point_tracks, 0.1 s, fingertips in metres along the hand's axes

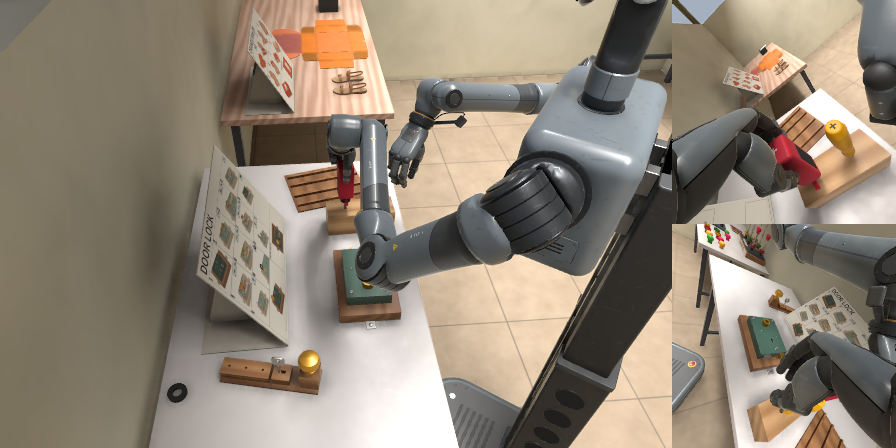R 184 -121 1294, -1 73 69, -68 50 -54, 24, tips 17 26 124, 25 67 125, 6 67 125, -13 40 67. L 24 -140 1323, 1 73 68, 11 68 -73, 36, tips 16 -20 123, 26 -72 125, 6 -72 124, -13 -40 62. Base. Camera 1005, -1 -73 -69
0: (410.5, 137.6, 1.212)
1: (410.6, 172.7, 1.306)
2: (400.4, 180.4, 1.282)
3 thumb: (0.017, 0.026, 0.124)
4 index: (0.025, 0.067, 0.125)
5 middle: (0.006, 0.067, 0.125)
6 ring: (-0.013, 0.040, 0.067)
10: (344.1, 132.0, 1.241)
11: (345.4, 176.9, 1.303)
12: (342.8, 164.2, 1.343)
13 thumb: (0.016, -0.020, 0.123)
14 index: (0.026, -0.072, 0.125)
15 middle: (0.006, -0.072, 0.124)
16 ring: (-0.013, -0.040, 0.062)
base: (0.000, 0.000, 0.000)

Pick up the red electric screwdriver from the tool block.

0: (410.6, 137.6, 1.212)
1: (410.6, 172.7, 1.306)
2: (400.3, 180.5, 1.282)
10: (344.1, 131.9, 1.241)
11: (345.1, 175.0, 1.308)
12: (343.2, 165.8, 1.338)
13 thumb: (0.020, -0.052, 0.113)
14 index: (0.025, -0.055, 0.120)
15 middle: (0.006, -0.056, 0.119)
16 ring: (-0.013, -0.040, 0.059)
